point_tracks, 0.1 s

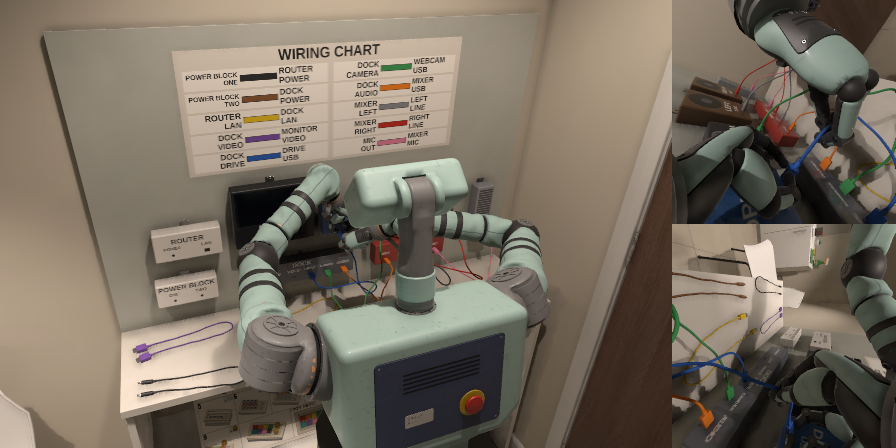R 33 66 1328, -26 29 92, -94 16 -31, 0, tips 12 42 104, 18 40 105, 4 40 104. L 10 25 1374, -27 73 63, -91 2 -42, 2, tips 14 -28 91, 15 -48 93, 5 -38 53. Base. Camera 921, 1 -88 -48
0: (360.8, 235.5, 1.217)
1: (350.7, 247.0, 1.331)
2: (343.8, 248.3, 1.325)
3: (0.012, 0.042, 0.104)
4: (0.018, 0.040, 0.105)
5: (0.004, 0.040, 0.104)
10: (351.4, 199.1, 1.299)
11: (335.1, 232.1, 1.369)
12: (342.4, 231.8, 1.378)
13: (0.014, -0.028, 0.091)
14: (0.015, -0.048, 0.093)
15: (0.005, -0.038, 0.053)
base: (0.000, 0.000, 0.000)

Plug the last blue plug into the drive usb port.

0: (361.0, 234.4, 1.215)
1: (350.9, 245.9, 1.329)
2: (343.9, 247.2, 1.322)
3: (0.019, 0.078, 0.081)
4: (0.014, 0.015, 0.089)
5: (0.004, 0.028, 0.097)
10: (351.6, 199.0, 1.297)
11: (335.6, 231.7, 1.369)
12: (342.1, 231.4, 1.377)
13: (0.016, -0.040, 0.084)
14: (0.017, -0.038, 0.086)
